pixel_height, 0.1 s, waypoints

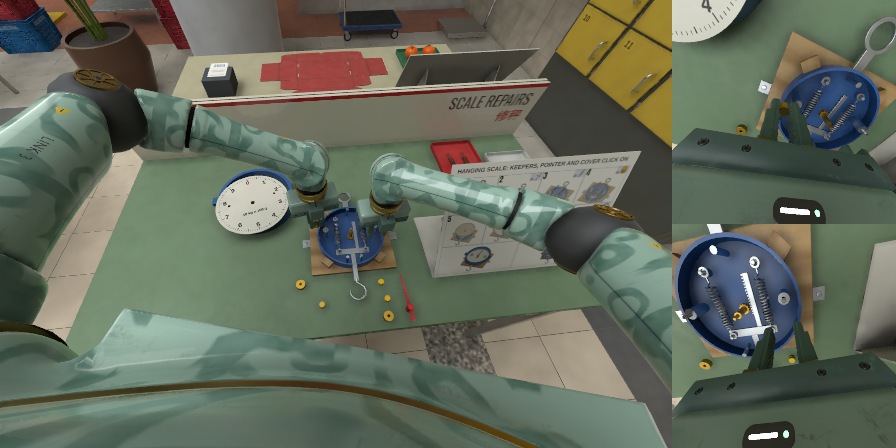R 105 551 319, 0 100 1, 99 0 17, 27. L -53 545 343, 0 100 -1, 96 0 27, 14. Base. Head 9 58. Camera 633, 0 85 53, 100 0 0

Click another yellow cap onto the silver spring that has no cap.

R380257069499483500499 L332209084501478500486 B500500500 E504496
